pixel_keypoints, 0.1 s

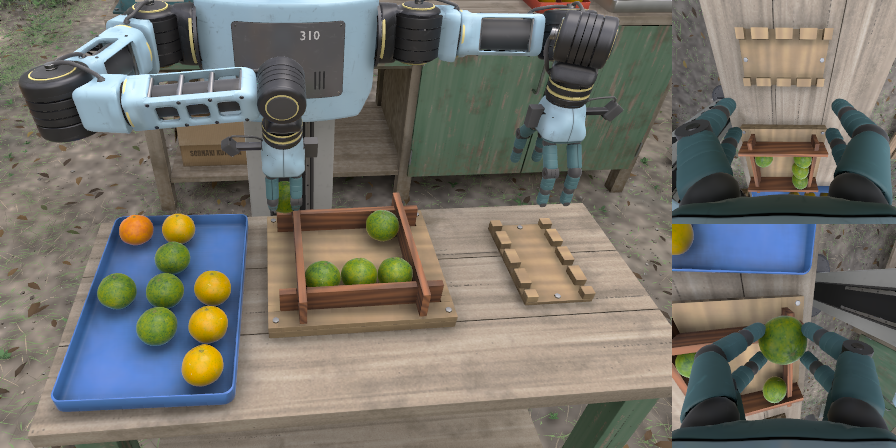R -88 -55 917, -6 57 82, -9 -82 56, 36, tips 19 -26 130, 19 26 131, -19 26 131, -19 -27 131. L 325 -78 867, -3 76 65, 10 65 -75, 100, tips 19 58 131, 19 -58 131, -19 -58 131, -19 58 131. Base. Camera 692, 3 -76 -65

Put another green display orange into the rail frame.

R480407509479487518477457507t500505499i500489497m500489497r500512497 L724325500715459502688396498t500499500i500500500m500500500r500500500 B500500500
